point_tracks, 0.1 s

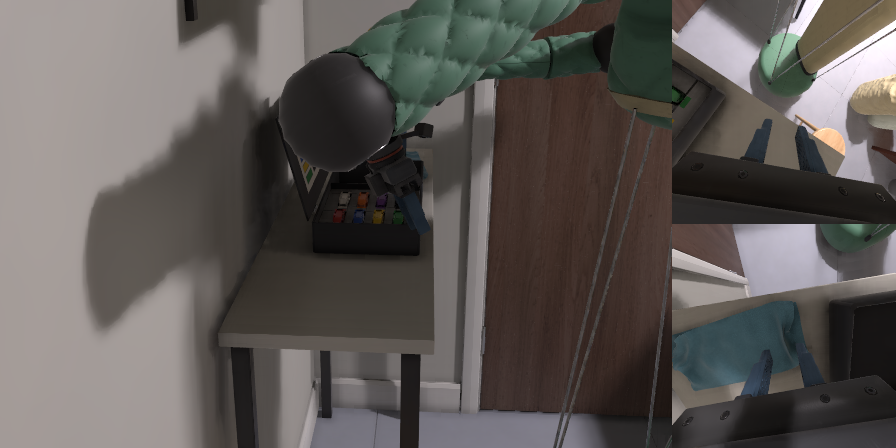R 156 -171 1952, 2 93 35, -3 36 -93, 34. L 137 -1 1371, 43 86 27, 24 18 -95, 34. Base. Camera 593, -2 -93 -35
0: (401.0, 101.7, 1.909)
1: (399.9, 148.2, 1.977)
2: (400.9, 154.4, 1.927)
10: (387.3, 159.7, 1.338)
11: (422.4, 225.7, 1.345)
12: (411.6, 219.8, 1.396)
base: (0.000, 0.000, 0.000)

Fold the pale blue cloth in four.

0: (400.5, 106.2, 1.908)
1: (399.3, 152.1, 1.979)
2: (400.9, 159.0, 1.925)
10: (387.3, 159.7, 1.338)
11: (422.3, 225.6, 1.345)
12: (411.5, 219.8, 1.396)
